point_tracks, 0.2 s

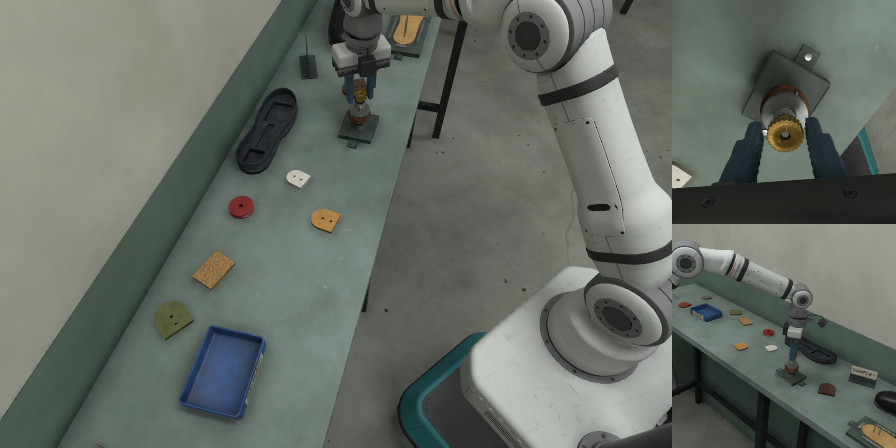R 52 -286 964, 2 57 82, 95 -26 16, 36. Camera 736, -1 -57 -82
0: (360.5, 44.3, 0.866)
1: (346.8, 96.2, 0.960)
2: (370.6, 90.8, 0.969)

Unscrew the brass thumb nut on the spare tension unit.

0: (360.7, 44.1, 0.866)
1: (346.4, 91.9, 0.968)
2: (371.3, 95.0, 0.961)
